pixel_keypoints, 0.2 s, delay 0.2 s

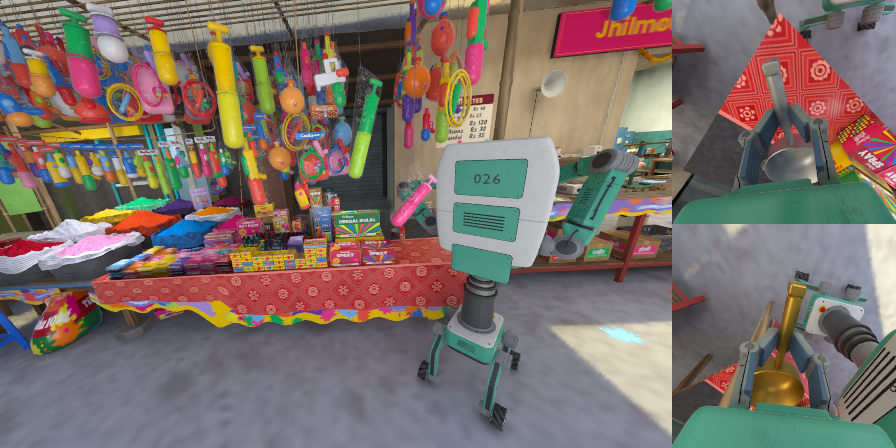R 1127 -12 1306, 8 95 31, -70 28 -66, 14. L 836 -93 1631, 8 95 32, -64 29 -71, 14. Base. Camera 829, -8 -95 -31

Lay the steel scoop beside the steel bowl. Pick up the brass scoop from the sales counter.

R695465500691495496690496504 L601457553600480556601481546 B500500500
